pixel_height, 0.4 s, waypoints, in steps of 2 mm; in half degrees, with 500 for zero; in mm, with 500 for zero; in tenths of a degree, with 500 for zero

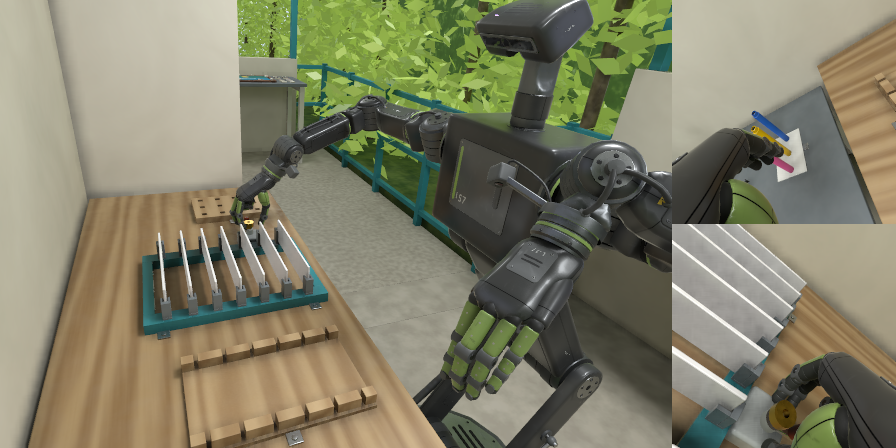R -197 526 1075, 0 100 -1, -92 0 -38, 34, tips 15 24 124, 25 72 126, 7 75 126, -10 41 66, -22 39 60. L 192 328 375, 0 100 0, 81 0 59, 96, tips 15 12 123, 21 -106 124, 4 -106 125, -13 -107 122, -28 -104 102. Base. Camera 1434, 3 43 90, 100 -7 0

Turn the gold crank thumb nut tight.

R242222453501500500497t500500500i500498500m499495499l500500500 L486350553 B500500499
